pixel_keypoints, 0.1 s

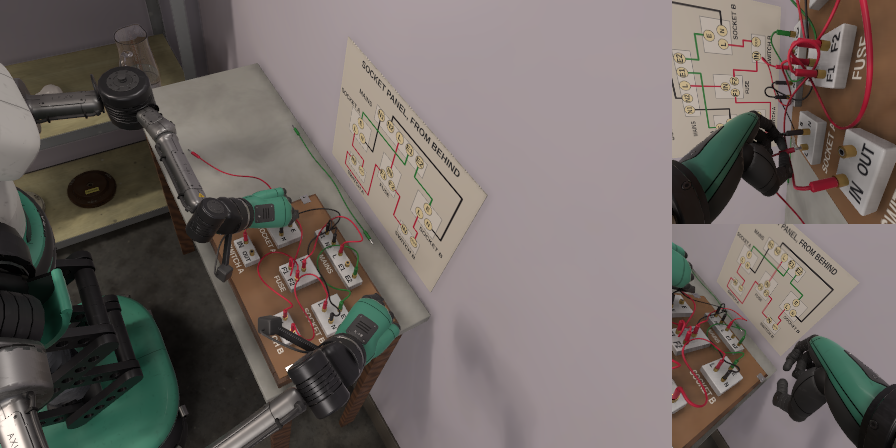R 45 170 785, 9 34 94, 59 -78 23, 5, tips 18 32 106, 18 62 108, 6 43 74, -10 40 66, -21 39 60. L -125 -28 1008, -5 -18 98, -100 3 -4, 0, tips 17 -37 106, 19 -54 108, 7 -45 62, -10 -43 56, -22 -42 51. Base. Camera 900, 10 -57 -82

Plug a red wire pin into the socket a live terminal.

R523634499522661499530642499t500500500i500500500m500500500r500501500l500500499 L433490494436483497445482496t501494497i501507496m500500500r500501500l501501500 B500500500
